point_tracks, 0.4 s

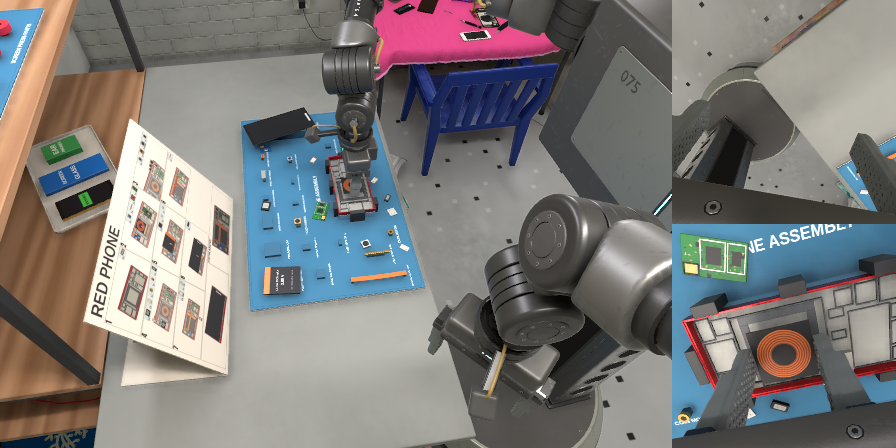R 36 -92 1046, -1 59 80, -15 -80 59, 46. L 176 189 598, 0 60 80, -76 -52 39, 110. Base. Camera 836, 0 -60 -80
0: (353.7, 140.9, 0.949)
1: (354.1, 192.4, 1.027)
2: (349.2, 170.0, 1.065)
10: (502.6, 333.9, 0.502)
11: (431.9, 341.3, 0.624)
12: (522.5, 408.6, 0.573)
base: (0.000, 0.000, 0.000)

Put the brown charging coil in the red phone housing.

0: (353.2, 144.1, 0.957)
1: (353.7, 194.8, 1.034)
2: (348.8, 172.9, 1.072)
10: (502.7, 333.8, 0.502)
11: (432.0, 341.3, 0.624)
12: (522.5, 408.5, 0.573)
